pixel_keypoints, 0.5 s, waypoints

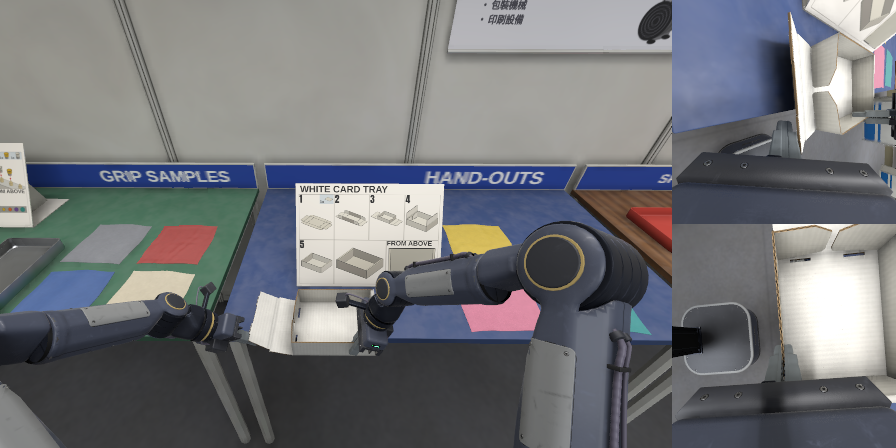R 43 292 737, -35 75 57, 0 -60 80, 2. L -200 284 765, 64 46 62, 77 -38 -52, 0. Base. Camera 1511, 0 -80 -61

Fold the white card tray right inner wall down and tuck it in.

R539639501517688504517679497 L376648489
